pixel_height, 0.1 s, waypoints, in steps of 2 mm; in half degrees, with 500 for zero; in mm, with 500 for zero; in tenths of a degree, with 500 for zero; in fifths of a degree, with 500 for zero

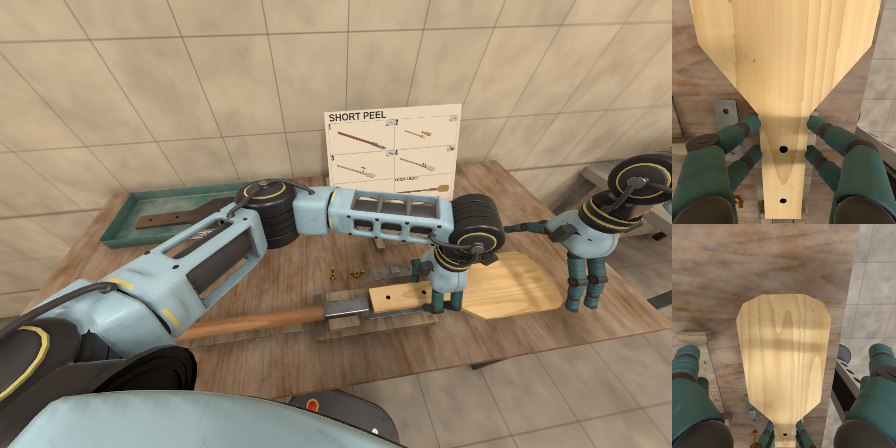R 417 400 239, 0 100 0, 14 0 -99, 112, tips 19 -87 118, 19 88 118, -19 88 118, -19 -88 118. L 200 461 208, 3 100 0, 14 0 -99, 44, tips 19 30 130, 19 -30 131, -19 -30 131, -19 30 131. Base. Head 17 49. Camera 1359, 0 75 66, 100 0 0

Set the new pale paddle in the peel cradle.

R540263480500501500500t500499499i500500500r500500500 L428292446500500499485t500483496i500530490m500530490r500472490 B500500500 E499500
